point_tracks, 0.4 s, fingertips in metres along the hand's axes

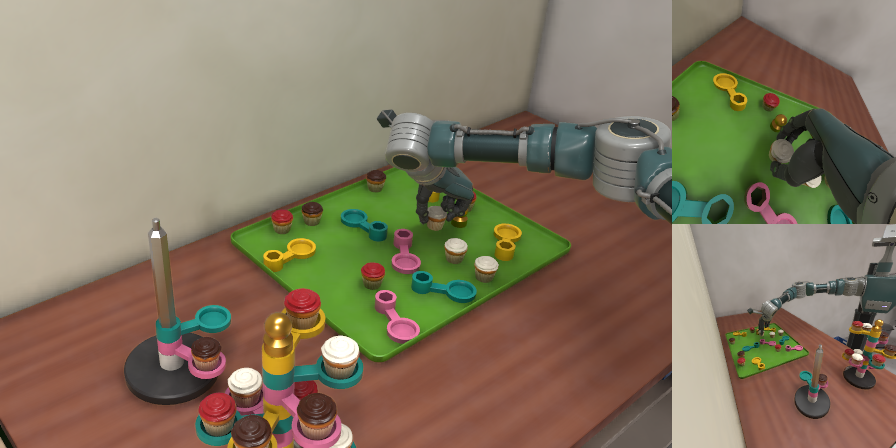R 180 -17 1340, -12 73 67, 89 -22 39, 32, tips 15 24 124, 24 70 126, 6 71 125, -10 40 60, -21 39 54. Base. Camera 778, 4 -83 -56
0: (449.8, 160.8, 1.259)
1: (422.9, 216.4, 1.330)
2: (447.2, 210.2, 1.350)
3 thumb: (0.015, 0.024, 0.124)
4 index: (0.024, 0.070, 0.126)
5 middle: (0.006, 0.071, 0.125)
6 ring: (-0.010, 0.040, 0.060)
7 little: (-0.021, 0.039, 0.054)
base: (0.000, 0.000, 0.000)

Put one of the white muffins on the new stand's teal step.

0: (410.4, 148.6, 1.204)
1: (387.7, 208.9, 1.271)
2: (402.4, 201.5, 1.292)
3 thumb: (0.016, 0.030, 0.123)
4 index: (0.024, 0.067, 0.125)
5 middle: (0.006, 0.068, 0.125)
6 ring: (-0.011, 0.041, 0.058)
7 little: (-0.021, 0.040, 0.054)
